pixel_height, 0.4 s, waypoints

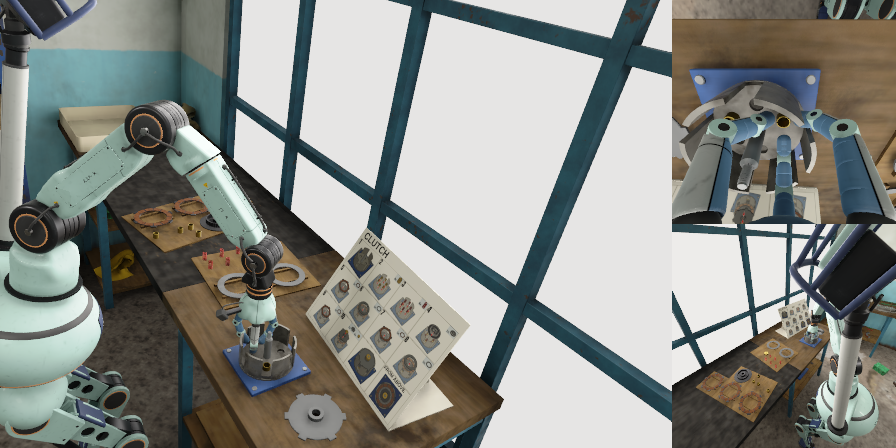R -73 872 955, -1 100 0, -9 0 100, 26, tips 0 -21 147, 18 10 146, -18 11 146. Base. Camera 922, 7 48 88, 99 -15 0

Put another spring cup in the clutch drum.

R252311126500503500501t500501500i500500500m501500500 B500500500
